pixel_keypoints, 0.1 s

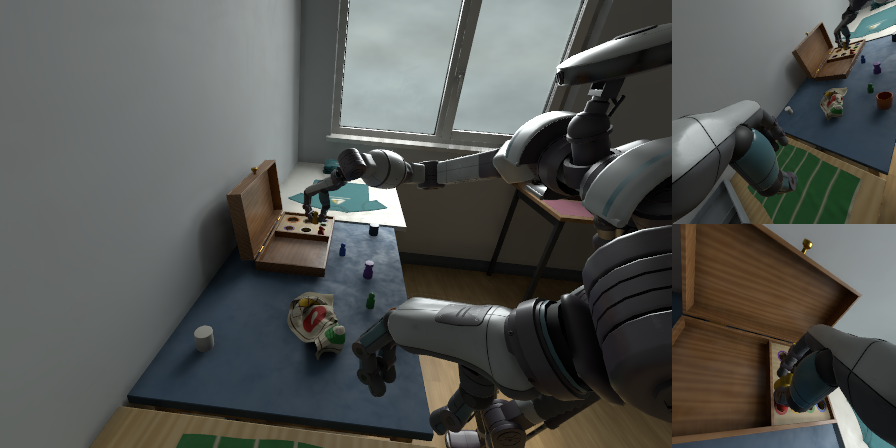R -77 -28 1182, -9 90 43, -87 -28 40, 16, tips 21 38 153, 30 75 155, 6 74 154. L 86 192 351, -14 86 49, 76 41 -51, 50, tips 21 -23 153, 30 -93 154, 6 -93 154. Base. Camera 1401, 7 -89 -44

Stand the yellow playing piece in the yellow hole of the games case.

R486438542486482543482480538t501506499i499495499m500499499 L608638500601783503551724497t500500500i500500500 B500500500
